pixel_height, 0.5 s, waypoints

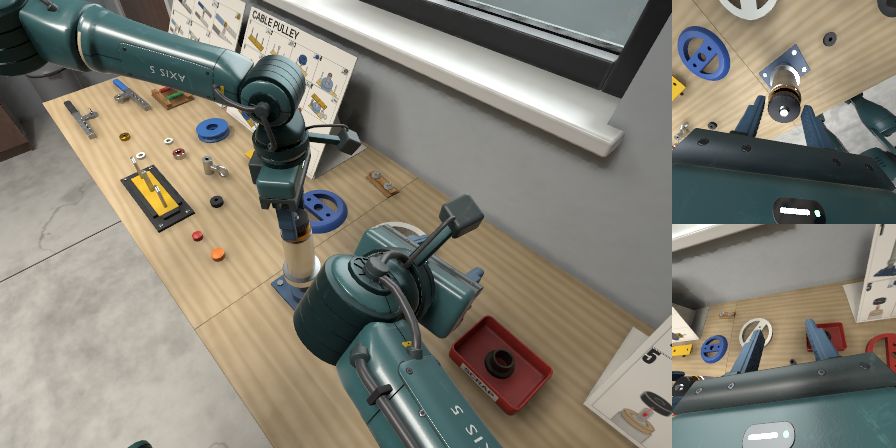R 117 362 262, 56 57 61, 73 2 -69, 58. L -76 431 397, 0 100 0, -13 0 -99, 51. Base. Camera 654, -2 75 66, 100 3 0

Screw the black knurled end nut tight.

R447259292500500500500 L293216223500371500500 B500500500
